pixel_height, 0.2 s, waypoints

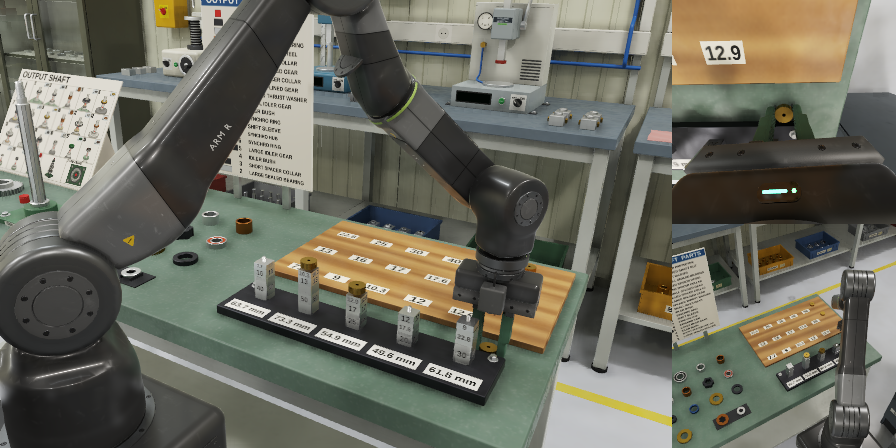R 231 464 711, 0 100 0, 90 1 -44, 25. Base. Camera 468, 1 37 93, 100 -2 0

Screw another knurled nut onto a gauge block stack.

R490327033500500500475 B500500500
